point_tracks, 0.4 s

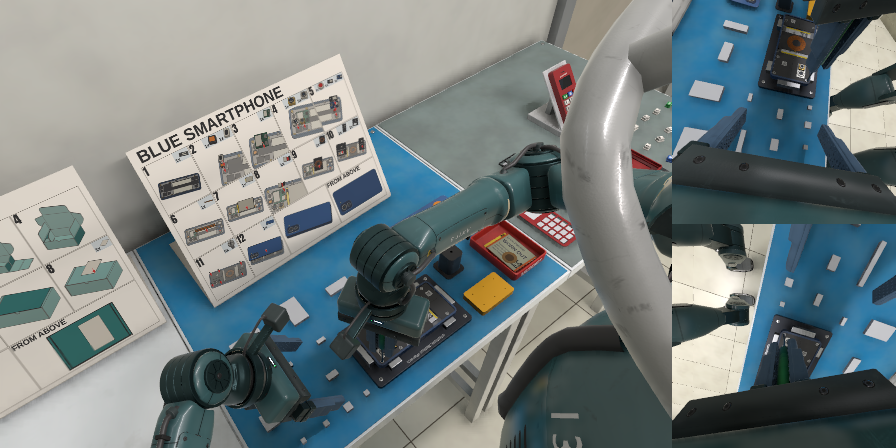R 67 176 699, 6 66 75, -92 -25 30, 12. L -33 215 694, 57 20 79, 58 58 -57, 100. Base. Camera 1525, -7 -66 -75
0: (382.2, 299.2, 0.610)
1: (391.9, 347.7, 0.694)
2: (370.9, 340.4, 0.704)
10: (253.0, 375.5, 0.599)
11: (335.9, 404.7, 0.660)
12: (290.1, 341.5, 0.728)
base: (0.000, 0.000, 0.000)

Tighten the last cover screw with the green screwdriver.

0: (382.4, 297.7, 0.607)
1: (388.3, 345.0, 0.694)
2: (375.3, 340.3, 0.700)
10: (252.7, 375.3, 0.599)
11: (335.7, 404.5, 0.660)
12: (289.9, 341.4, 0.729)
